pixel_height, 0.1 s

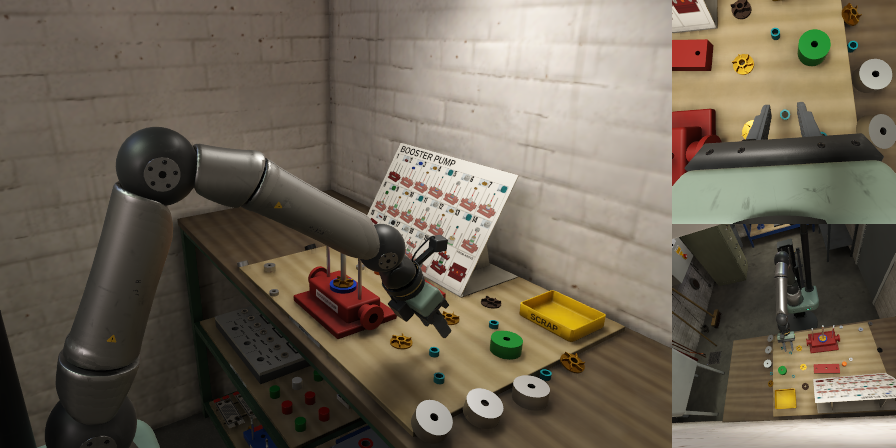R 178 518 846, 49 82 30, 53 0 -85, 37. Base. Camera 597, 0 35 94, 100 1 0

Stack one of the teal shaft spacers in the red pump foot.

R434327072 B500500500
